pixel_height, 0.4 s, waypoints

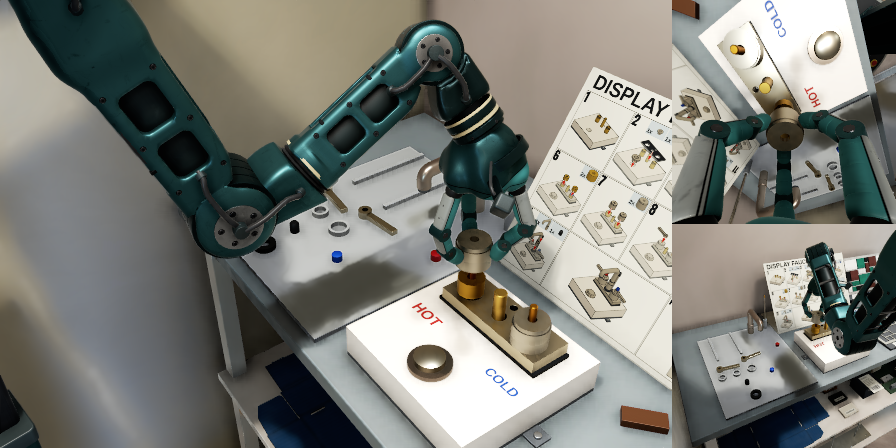R 145 551 699, -1 100 1, -89 -1 46, 37, tips 0 -26 151, 24 14 152, -24 14 152. Base. Camera 693, -2 59 80, 100 4 0

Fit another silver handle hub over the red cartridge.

R473255124500500499485t500520490i471484483m529485483 B500500500
